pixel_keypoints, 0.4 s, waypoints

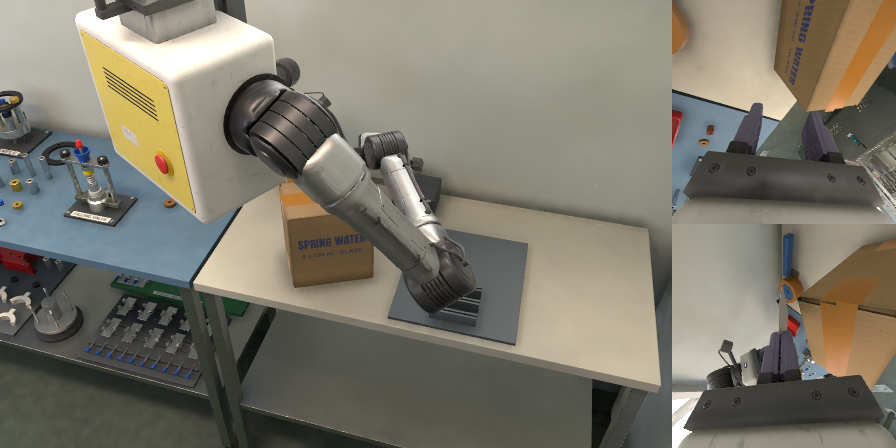R 65 -150 1485, -22 1 98, 0 100 -1, 0. L -116 -197 1588, 7 93 36, 13 35 -93, 50. Base. Camera 2039, -3 -75 -66

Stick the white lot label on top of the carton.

R508405477489412476490421476 L448309500454386500452376500 B500500500
